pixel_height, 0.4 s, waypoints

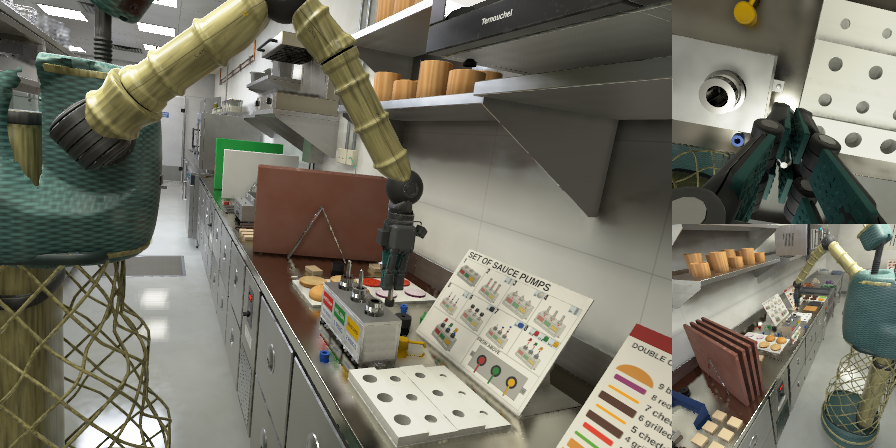R 170 320 1005, 1 100 0, 27 0 -96, 4. Base. Camera 544, 2 19 98, 99 -11 0

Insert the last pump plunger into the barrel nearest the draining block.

R379269230500500501496 B500500500
